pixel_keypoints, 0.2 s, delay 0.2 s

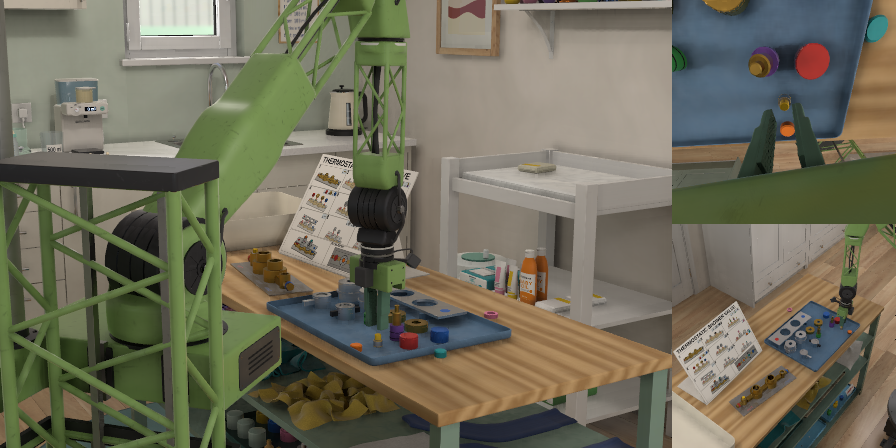R 80 204 1930, 0 98 20, 65 15 -74, 22. Base. Camera 628, 0 -98 -20

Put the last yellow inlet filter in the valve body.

R541573502533658502548666502 B500500500
